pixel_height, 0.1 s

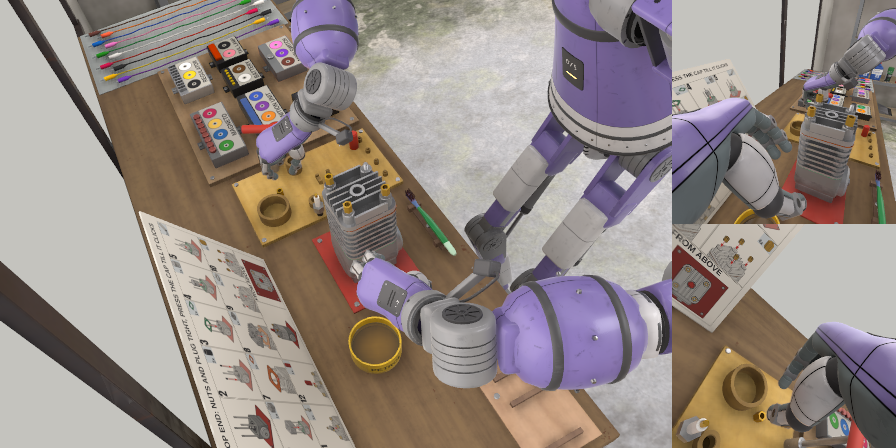R -191 783 714, -11 98 19, -95 -4 -32, 11, tips 15 28 125, 15 65 126, 6 43 74, -10 40 66. L 14 676 406, 15 78 60, 91 13 -40, 49, tips 15 -15 124, 24 -78 126, 6 -79 125, -10 -41 66. Base. Camera 891, -9 80 59, 99 11 0

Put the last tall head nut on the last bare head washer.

R277175070500500500500t500500500i500500500m500500500r500500500 L397272214500500500499t500501500m500500500r500500499 B500500500
